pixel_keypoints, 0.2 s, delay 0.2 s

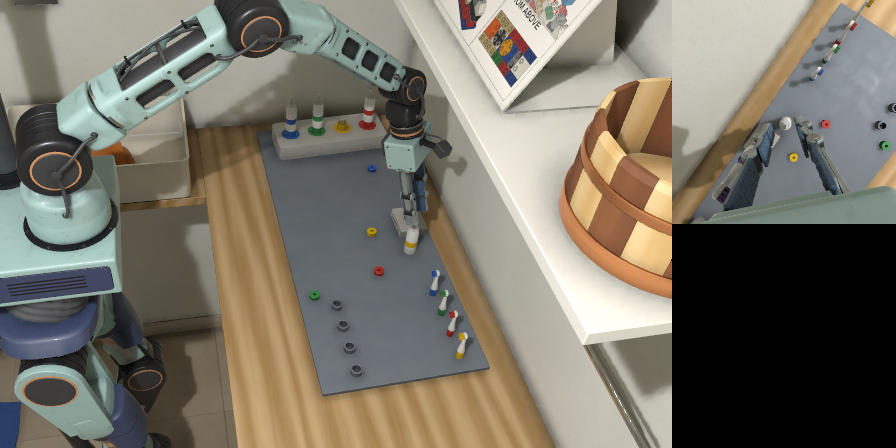R 162 -31 1498, 16 79 60, -45 59 -67, 37. Base. Camera 1132, 6 -72 -69

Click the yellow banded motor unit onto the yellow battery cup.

R570427521581486519571510520 B500500500
